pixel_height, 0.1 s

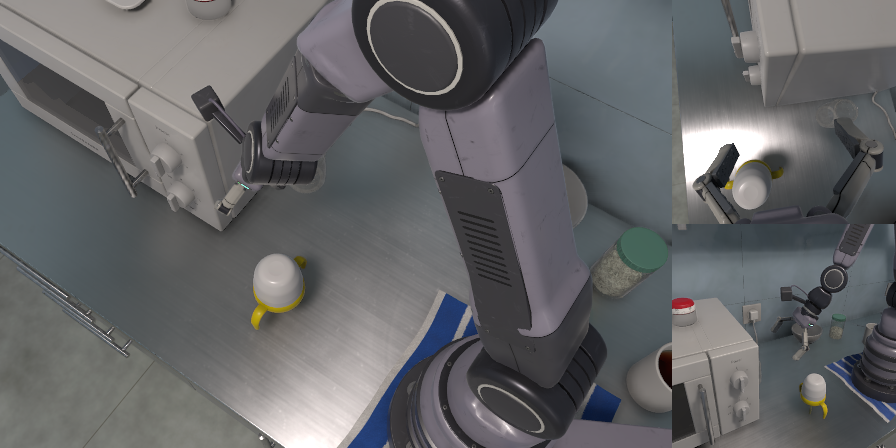R -102 627 412, -31 84 45, 48 -27 84, 92. Camera 874, 2 88 47, 100 -2 0

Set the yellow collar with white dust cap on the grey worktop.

R250184231483480490500
